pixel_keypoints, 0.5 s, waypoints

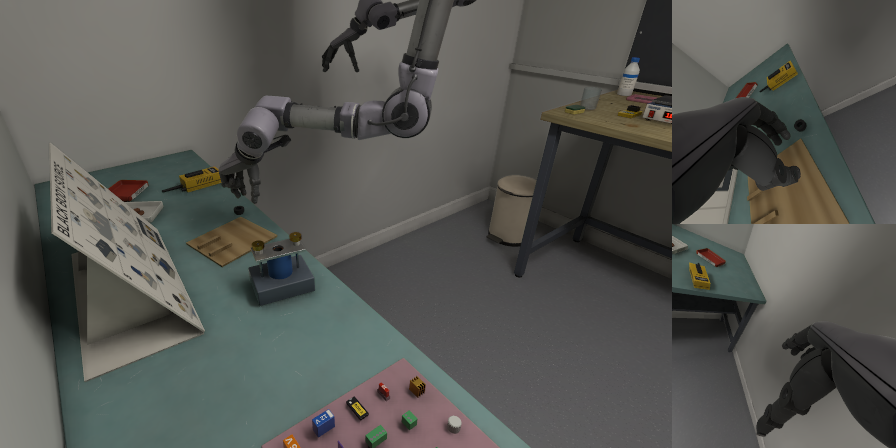R 18 -563 1484, 2 86 51, -97 -11 23, 96, tips 15 -12 123, 26 105 124, 5 106 125, -16 106 122, -40 102 103. L -228 -75 1054, 3 86 51, 73 33 -60, 41, tips 15 -19 124, 23 -75 126, 5 -75 125, -11 -40 66, -27 -38 59. Base. Camera 564, -2 -86 -51

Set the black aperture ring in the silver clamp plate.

R503213500519268500489267500 L393391586409456584391448577t500500500i500501500r500500499l500500500 B500500500
